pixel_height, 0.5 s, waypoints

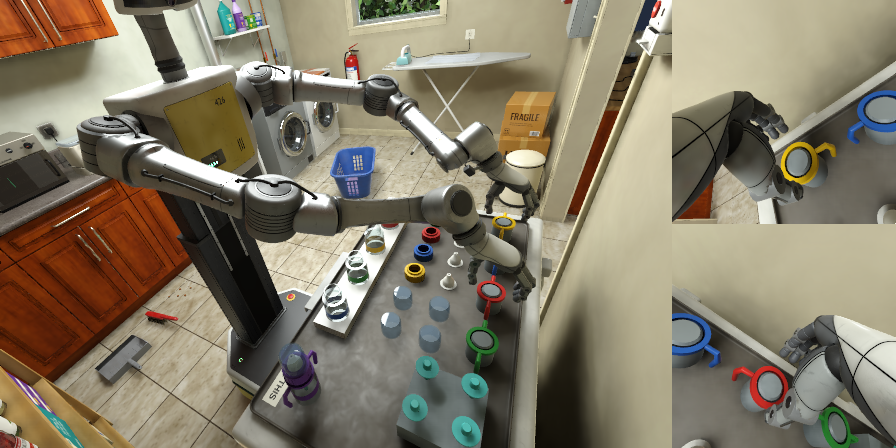R 271 568 463, 0 100 0, 88 0 -47, 72, tips 11 7 134, 25 95 136, 6 96 135, -11 96 131. L 400 565 703, 0 100 0, -88 0 47, 72, tips 11 -7 134, 25 -95 136, 6 -96 135, -11 -96 131. Base. Camera 658, -10 60 80, 99 16 0

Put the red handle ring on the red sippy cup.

R491290065500500500487t501507500i500492500m500492500r500492500 L506212093500500500499t500500500i500500500m500501500r500500500 B500500500
